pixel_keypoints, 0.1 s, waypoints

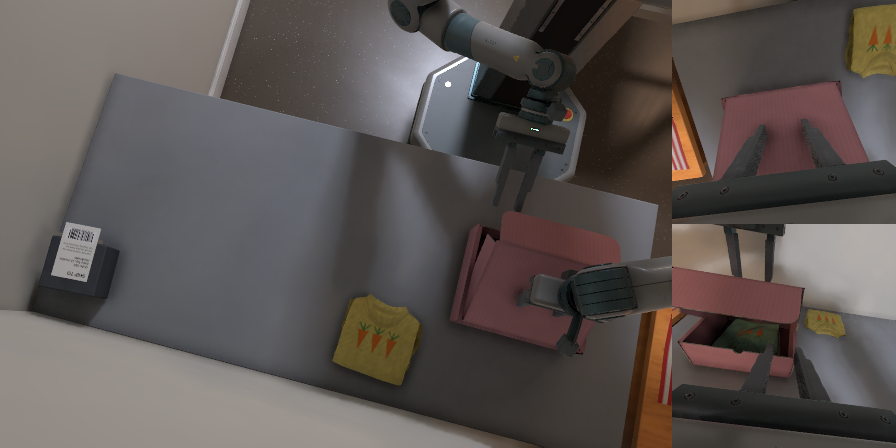R 341 -43 1126, -22 92 31, -97 -25 5, 34. L 386 154 1070, -1 22 98, -97 -26 5, 60. Base. Camera 1245, 0 -18 -98

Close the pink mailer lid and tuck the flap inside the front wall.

R721383459714471486680458487 L726606511679606510722624510 B500500500
